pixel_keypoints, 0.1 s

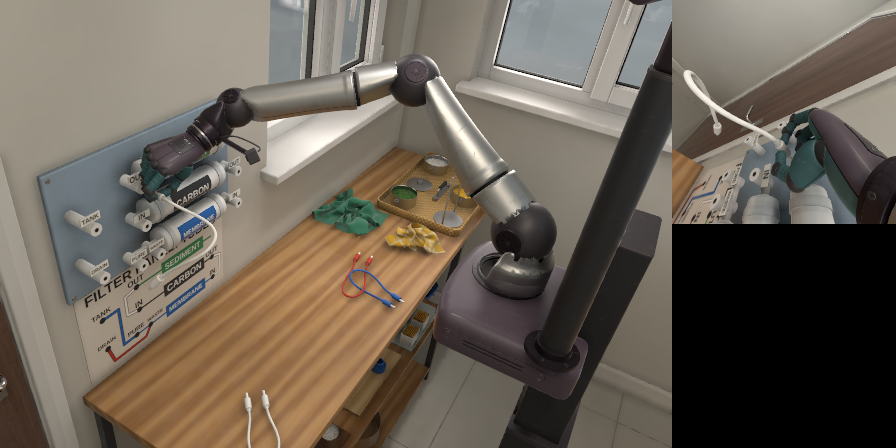R -350 -49 1096, -56 73 39, -43 15 -89, 3, tips 20 33 107, 22 57 108, 6 45 63, -10 43 55, -22 42 50. Camera 1108, 9 -82 -57

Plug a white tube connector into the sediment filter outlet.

R346387500321459498314461502t501509495i498488492m500499500r499500500l501499500
